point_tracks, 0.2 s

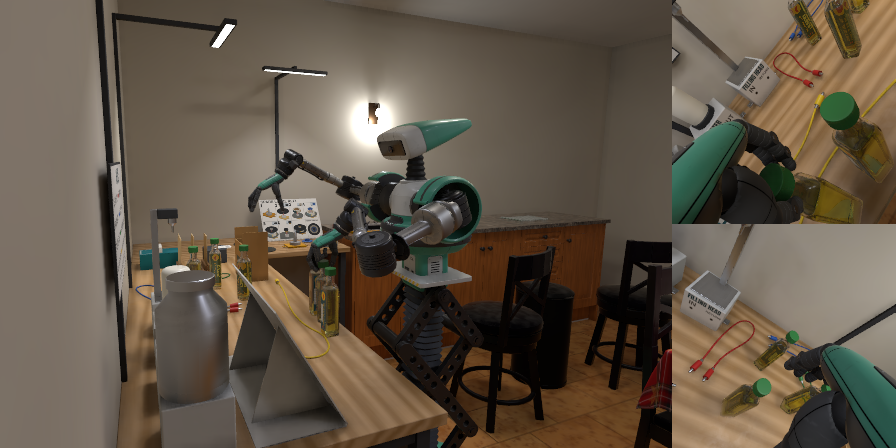R -263 -59 1686, -1 99 15, -96 3 -28, 96, tips 15 -12 123, 21 106 124, 4 106 125, -13 107 122, -28 104 102. L -41 143 1456, -1 99 15, 100 1 -3, 27, tips 15 -27 124, 25 -67 125, 5 -71 126, -10 -42 56, -22 -41 51. Base. Camera 547, 1 -99 -15
0: (266.2, 176.1, 1.668)
1: (281.5, 207.3, 1.702)
2: (251.1, 207.8, 1.669)
3: (0.015, -0.012, 0.123)
4: (0.021, 0.106, 0.124)
5: (0.004, 0.106, 0.125)
6: (-0.013, 0.107, 0.122)
7: (-0.028, 0.104, 0.102)
10: (322.7, 230.6, 1.438)
11: (329.7, 266.4, 1.456)
12: (315.5, 266.2, 1.457)
13: (0.015, -0.027, 0.124)
14: (0.025, -0.067, 0.125)
15: (0.005, -0.071, 0.126)
16: (-0.010, -0.042, 0.056)
17: (-0.022, -0.041, 0.051)
base: (0.000, 0.000, 0.000)

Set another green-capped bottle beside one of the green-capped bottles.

0: (266.2, 176.0, 1.668)
1: (281.5, 207.3, 1.702)
2: (251.1, 207.8, 1.669)
10: (322.7, 230.6, 1.438)
11: (333.8, 266.5, 1.455)
12: (311.4, 266.2, 1.457)
13: (0.015, -0.009, 0.123)
14: (0.024, -0.079, 0.125)
15: (0.006, -0.079, 0.125)
16: (-0.010, -0.040, 0.062)
17: (-0.021, -0.040, 0.055)
